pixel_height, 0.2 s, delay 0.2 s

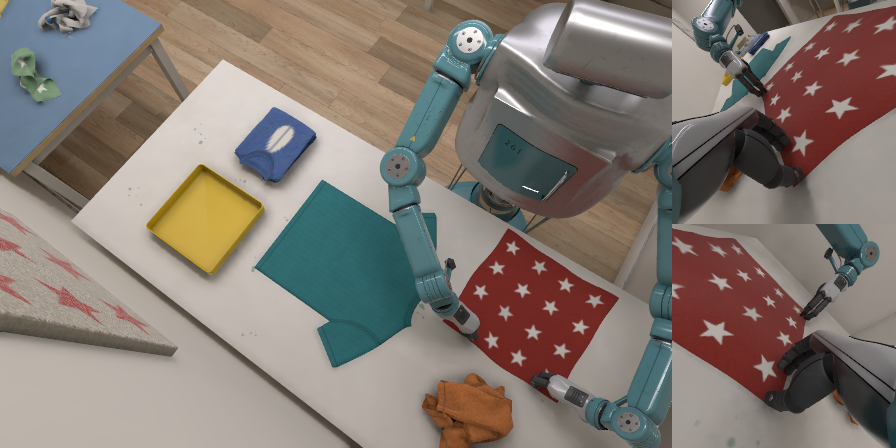R 266 1180 153, 0 100 0, 77 0 -64, 38, tips 15 21 124, 21 73 125, 4 73 125. L 478 1180 -10, 0 100 0, 81 0 -59, 37, tips 15 -21 125, 21 -73 125, 4 -73 125. Base. Camera 1196, -4 94 35, 100 5 0

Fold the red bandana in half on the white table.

R457322013500500500479t501518496i500489498m500494498 L548387013500500500479t502482496i500511498m500505499
